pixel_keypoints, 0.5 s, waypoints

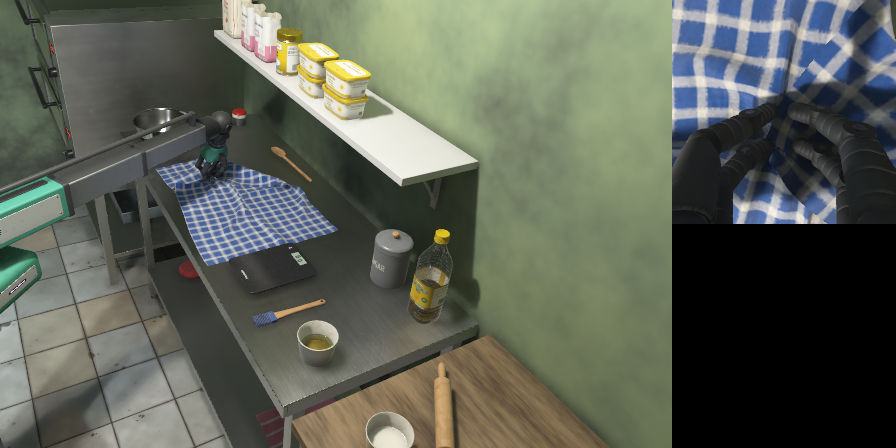R -460 -184 2005, -32 63 71, 70 -34 62, 9, tips 18 -13 146, 18 11 146, -18 16 146, -18 -17 146. Camera 1039, 9 -82 -56

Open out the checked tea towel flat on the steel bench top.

R379387499371423501376421498t500502500i500498500m500497500r500504500
